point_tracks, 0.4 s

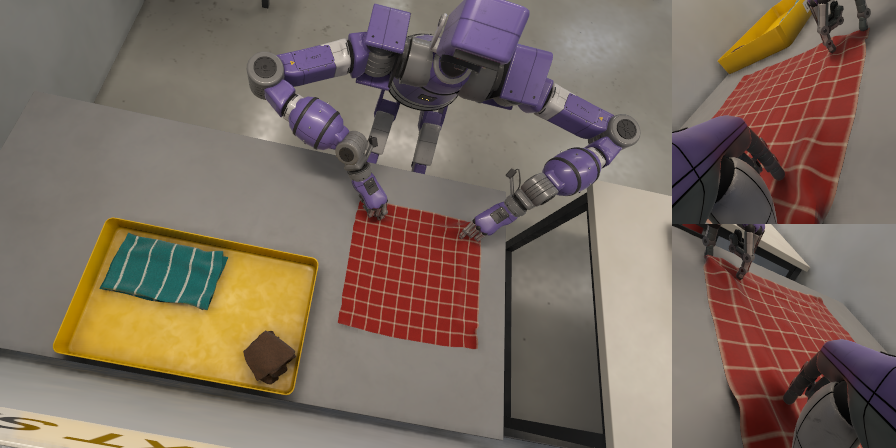R 105 -48 1181, -6 43 90, 62 72 -30, 37, tips 15 12 123, 15 84 125, 6 43 74, -10 40 66. L 408 19 1193, -19 40 90, 83 -43 36, 37, tips 16 -12 124, 15 -85 126, 6 -43 75, -10 -40 66. Base. Camera 1882, 12 -36 -93
0: (376.8, 186.4, 1.072)
1: (364.2, 200.2, 1.189)
2: (376.7, 213.8, 1.172)
3: (0.015, 0.012, 0.123)
4: (0.015, 0.084, 0.125)
5: (0.006, 0.043, 0.074)
6: (-0.010, 0.040, 0.066)
10: (492.3, 212.5, 1.086)
11: (477.3, 225.3, 1.204)
12: (463.9, 233.5, 1.183)
13: (0.016, -0.012, 0.124)
14: (0.015, -0.085, 0.126)
15: (0.006, -0.043, 0.075)
16: (-0.010, -0.040, 0.066)
base: (0.000, 0.000, 0.000)

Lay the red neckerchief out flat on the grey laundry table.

0: (377.3, 184.3, 1.064)
1: (364.5, 198.0, 1.181)
2: (377.0, 211.7, 1.164)
3: (0.017, 0.012, 0.123)
4: (0.015, 0.085, 0.125)
6: (-0.010, 0.041, 0.067)
10: (495.3, 210.5, 1.077)
11: (480.5, 223.0, 1.196)
12: (466.1, 231.8, 1.175)
13: (0.017, -0.008, 0.124)
16: (-0.010, -0.041, 0.067)
